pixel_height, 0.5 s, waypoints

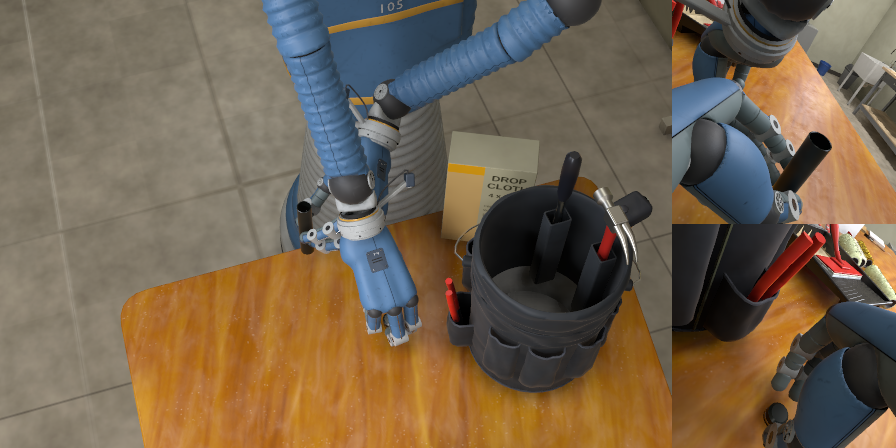R 48 1741 926, 0 100 0, 34 0 -94, 45, tips 27 40 198, 42 110 200, 11 110 200, -18 65 107. L -112 1671 1086, -77 56 -31, -38 -2 92, 21, tips 26 -49 198, 42 -96 200, 11 -97 199, -19 -69 90. Camera 1782, -3 84 55, 100 4 0

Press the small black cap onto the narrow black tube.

R390315029500500499501t500500500i500501501m500500500r500500499 L310227112500500500486t502483496i498509497m500507497r500500501
